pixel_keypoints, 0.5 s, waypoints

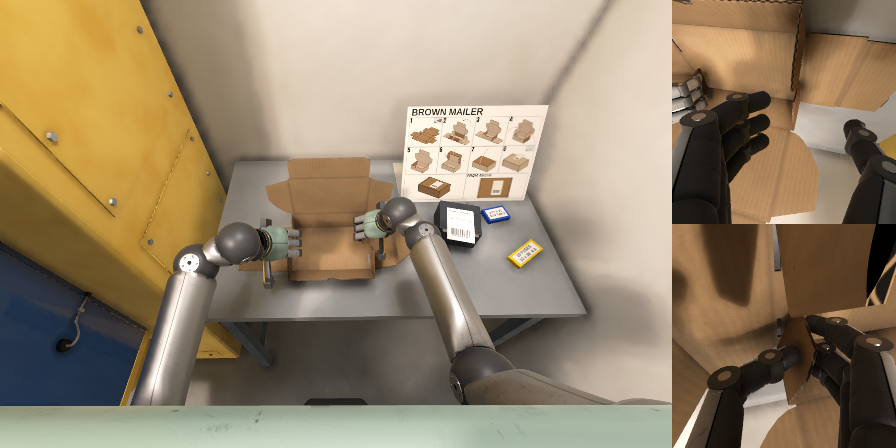R 98 21 910, -20 19 96, -98 -1 -20, 0, tips 0 6 135, 23 26 147, 0 18 145, -23 24 147. L -129 50 773, 20 7 98, -98 3 20, 71, tips 0 67 145, 23 -21 146, 0 -21 146, -23 -21 146. Base. Head 0 54. Camera 1643, 0 -58 -81

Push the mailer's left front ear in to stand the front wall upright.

R544498505535511505528511505t500508495i500498500m500480491r500500500 L428540515436534511462533514t500501500i500523490m500523490r500523490 B500500500 E499500
